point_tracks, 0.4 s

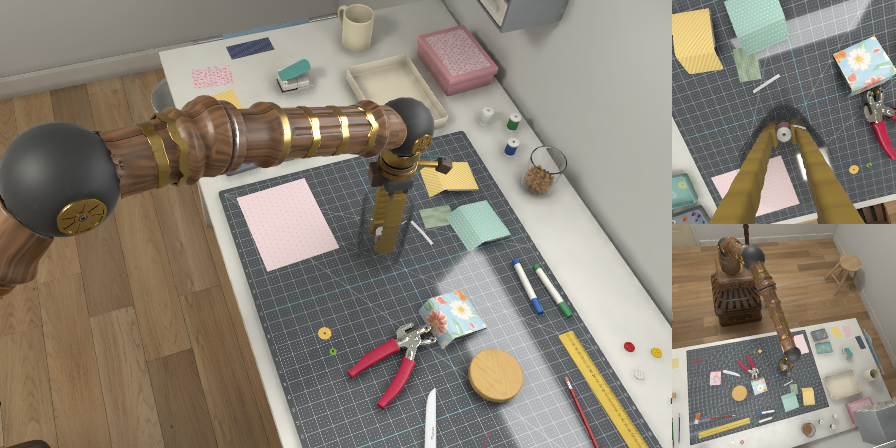R 95 22 1331, -6 57 82, 20 81 -55, 23. Camera 1167, 5 -57 -82
0: (388.9, 198.6, 1.232)
1: (378.9, 225.2, 1.343)
2: (384.1, 242.6, 1.319)

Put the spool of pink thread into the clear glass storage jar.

0: (387.3, 204.5, 1.247)
1: (378.1, 231.4, 1.356)
2: (382.5, 246.4, 1.336)
